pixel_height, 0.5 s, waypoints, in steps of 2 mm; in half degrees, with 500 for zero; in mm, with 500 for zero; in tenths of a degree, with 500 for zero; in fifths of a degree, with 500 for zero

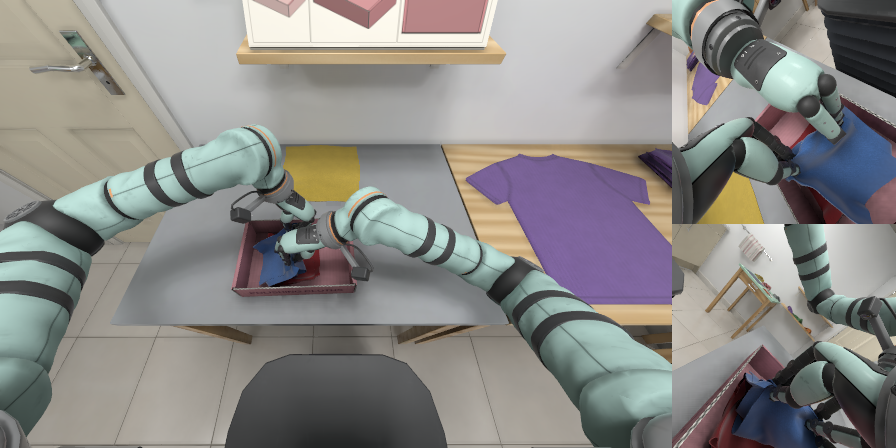R -93 423 185, -32 95 0, -95 -32 -2, 0, tips 11 31 105, 18 42 105, 4 43 106. L -93 423 256, -33 95 0, -95 -32 -3, 0, tips 14 -30 105, 18 -42 106, 3 -41 104. Base. Head 0 45. Camera 1280, 0 84 54, 100 0 0

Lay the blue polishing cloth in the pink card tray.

R314264411500499481500t509545470i495470480m501484490 L315236411500500482501t506457471i496529481m501513492 B500500500
